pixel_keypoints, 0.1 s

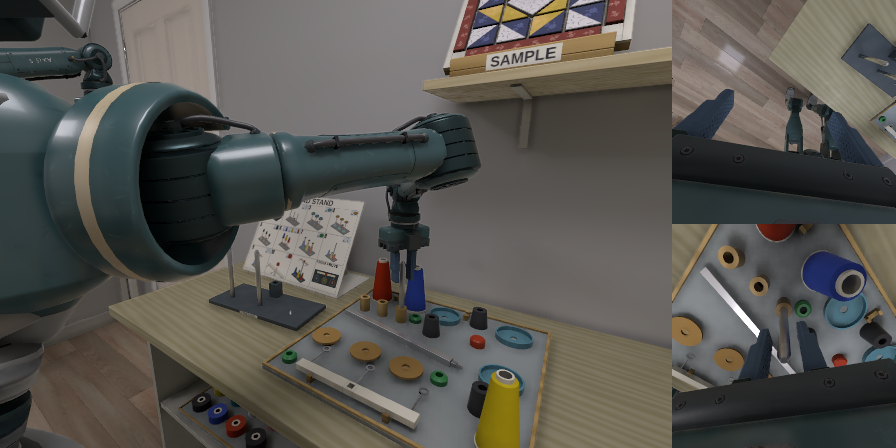R 159 124 775, 1 97 22, 93 -9 37, 30. L -581 -194 828, 1 98 22, 98 3 -19, 110. Base. Camera 1217, -1 -98 -22

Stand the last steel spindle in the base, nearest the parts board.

R567503500561576507569574493 L265311500
